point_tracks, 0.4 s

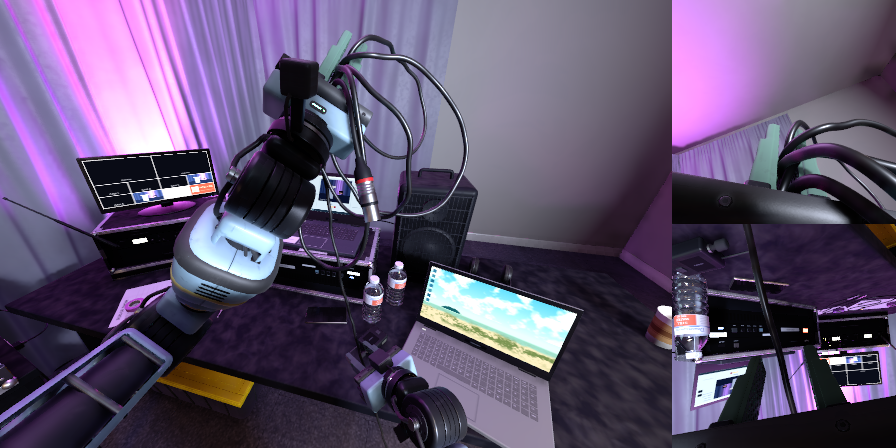R 54 296 549, -45 2 89, -83 35 -43, 38. L 18 -213 294, 41 -89 22, 86 45 23, 11. Head 14 26. Camera 696, 0 -90 -44
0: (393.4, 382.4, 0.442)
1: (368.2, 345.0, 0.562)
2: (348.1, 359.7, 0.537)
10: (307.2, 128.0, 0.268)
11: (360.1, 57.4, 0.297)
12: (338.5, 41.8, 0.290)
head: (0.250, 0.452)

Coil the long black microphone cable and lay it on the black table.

0: (391.5, 381.2, 0.447)
1: (360.6, 349.0, 0.558)
2: (353.7, 354.0, 0.549)
10: (307.0, 127.2, 0.267)
11: (356.6, 53.9, 0.296)
12: (342.4, 43.6, 0.291)
head: (0.251, 0.455)
